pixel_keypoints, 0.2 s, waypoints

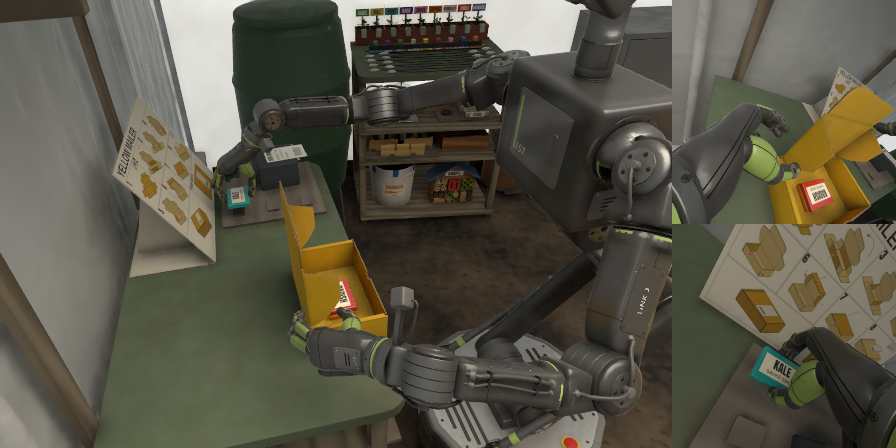R -253 -76 1233, 3 81 59, -98 15 -16, 50, tips 15 14 124, 24 79 125, 6 79 125, -10 40 58, -21 39 53. L -23 152 786, -20 -23 95, 97 -16 17, 50, tips 15 -14 125, 24 -79 125, 7 -79 125, -10 -40 66, -21 -39 60. Base. Camera 1504, -3 -81 -59

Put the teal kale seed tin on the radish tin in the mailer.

R408385474424448474403451475t501521496i499488498m500488498r500501499l500501499 L500690500508630500463643499t500500500i500500501m500500499r500500499l500500500 B500500500
